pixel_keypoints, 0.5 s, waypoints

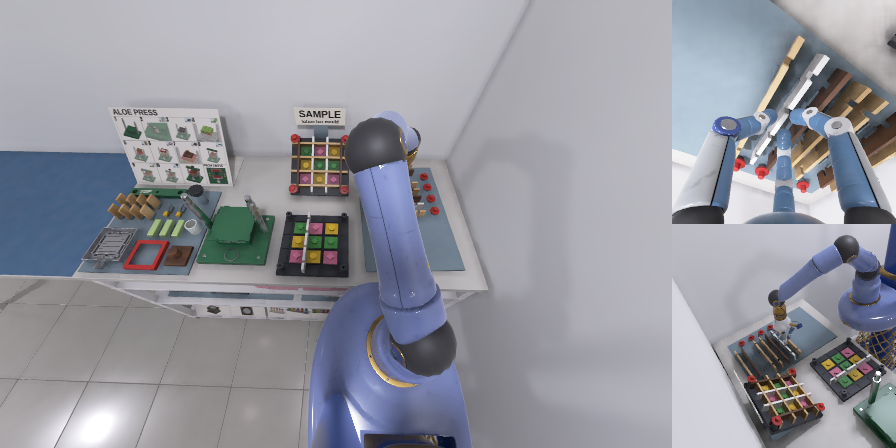R 199 -95 835, 1 54 84, -3 -84 54, 19, tips 0 -17 147, 15 8 147, -15 9 147. Base. Head 1 57. Camera 735, 0 -54 -84

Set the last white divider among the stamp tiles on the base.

R566426525559464526558456518t500500500i500500500m500500500 B500500500
